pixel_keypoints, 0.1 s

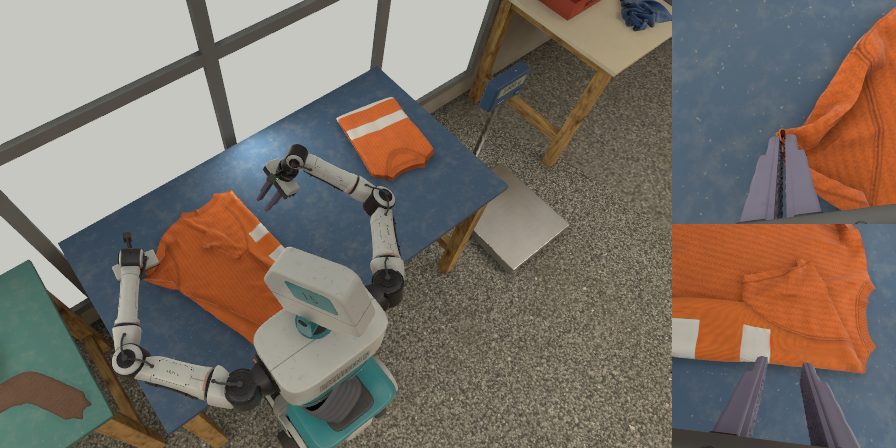R -248 -74 1802, -49 53 69, -59 -79 18, 36. L -657 166 1750, -24 25 94, 86 -40 33, 4. Base. Camera 1684, 3 -49 -87

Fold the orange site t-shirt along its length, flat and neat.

R442437500 L303558495312564496301571494
